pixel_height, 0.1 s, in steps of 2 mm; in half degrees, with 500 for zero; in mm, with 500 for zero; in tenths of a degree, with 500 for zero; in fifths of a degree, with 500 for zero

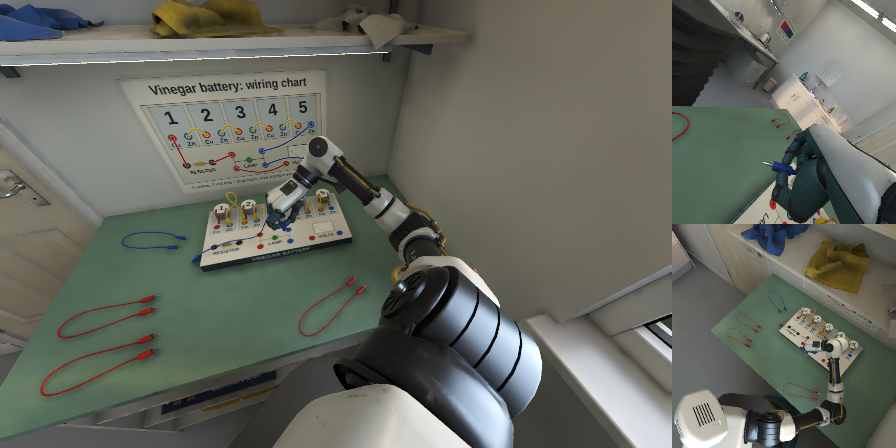R -149 459 429, -29 95 -14, -65 -30 -70, 2, tips 18 34 106, 19 56 107, 6 45 62, -10 43 56, -22 42 51. Base. Head -50 45. Camera 1483, 1 72 70, 100 -1 0

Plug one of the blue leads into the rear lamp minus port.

R281226512500500500498t501507496i502492496m500499501r500500500l500500500
